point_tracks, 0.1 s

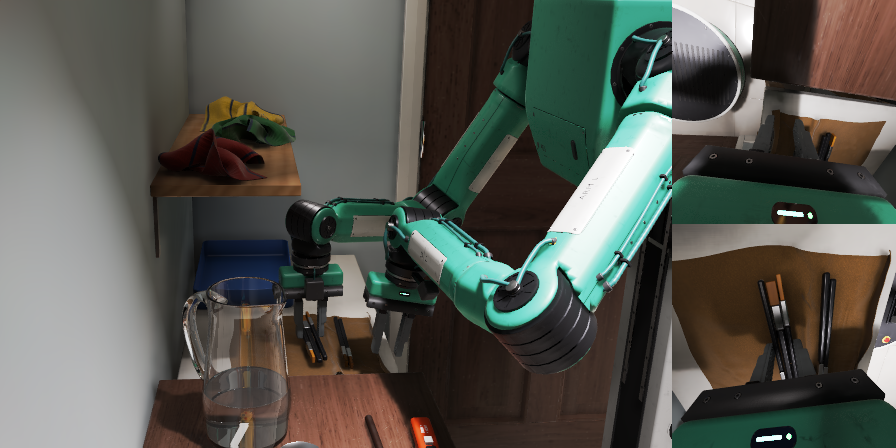R -48 196 1360, -3 95 30, 98 -4 21, 28. L 86 205 1236, -20 94 27, -97 -16 -16, 29. Base. Camera 618, 2 -96 -30
0: (309.9, 268.0, 1.324)
1: (295.9, 329.7, 1.355)
2: (321.8, 327.9, 1.365)
10: (402.6, 279.6, 1.203)
11: (372.3, 343.4, 1.232)
12: (400.4, 347.3, 1.240)
base: (0.000, 0.000, 0.000)

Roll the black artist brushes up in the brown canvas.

0: (316.7, 266.6, 1.324)
1: (303.7, 328.1, 1.356)
2: (327.6, 326.7, 1.364)
10: (402.5, 279.7, 1.203)
11: (372.3, 343.5, 1.232)
12: (400.3, 347.4, 1.240)
